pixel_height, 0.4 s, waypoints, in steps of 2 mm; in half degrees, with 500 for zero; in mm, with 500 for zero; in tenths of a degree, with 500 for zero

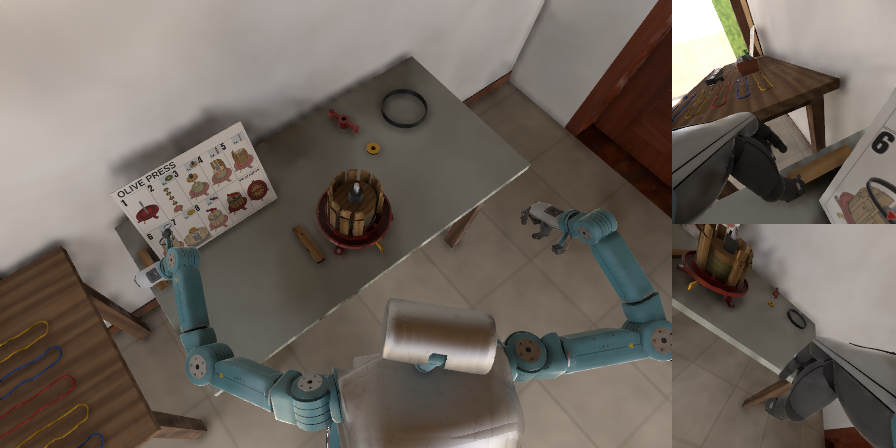R 563 1162 549, -1 100 0, -45 0 89, 19, tips 15 23 124, 15 71 126, 6 44 74. L -535 1302 459, -26 90 36, 80 0 59, 30, tips 15 -16 124, 15 -79 126, 6 -44 74. Base. Camera 2107, 1 90 43, 100 -1 0

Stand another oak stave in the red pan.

R529227473499501501501t500500500i500499500m499500499 L156277382500502500490t500495500i500505500m500500500 B500500500
